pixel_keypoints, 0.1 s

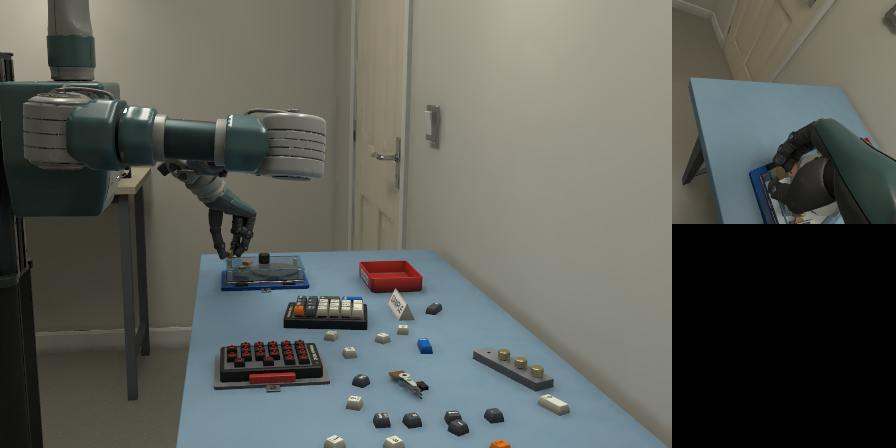R -214 54 1460, -1 98 20, 65 -14 75, 17, tips 16 31 125, 24 62 125, 7 62 125, -10 42 57, -22 41 51. Base. Camera 1246, 1 -98 -20

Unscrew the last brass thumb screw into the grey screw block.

R393450501384539505403537497t499497500i500502500m500502500r501497504l500499504 B500500500
